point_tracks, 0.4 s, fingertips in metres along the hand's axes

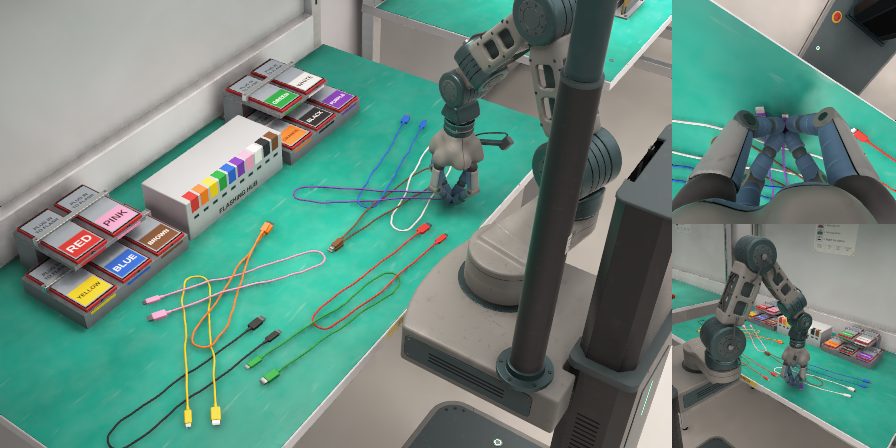R 239 -62 1899, -1 77 64, -77 41 -49, 6, tips 0 -12 156, 17 0 156, 0 13 155, -11 0 155. Base. Camera 1201, 0 -77 -64
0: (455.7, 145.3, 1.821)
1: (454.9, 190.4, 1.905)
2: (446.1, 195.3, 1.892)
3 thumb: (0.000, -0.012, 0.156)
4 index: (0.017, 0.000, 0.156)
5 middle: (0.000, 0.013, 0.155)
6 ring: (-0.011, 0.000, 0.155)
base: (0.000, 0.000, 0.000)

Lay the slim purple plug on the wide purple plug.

0: (443.6, 130.3, 1.837)
1: (442.6, 176.2, 1.919)
2: (436.1, 180.2, 1.908)
3 thumb: (0.000, -0.008, 0.154)
4 index: (0.009, 0.000, 0.152)
5 middle: (0.000, 0.006, 0.152)
6 ring: (-0.005, 0.000, 0.152)
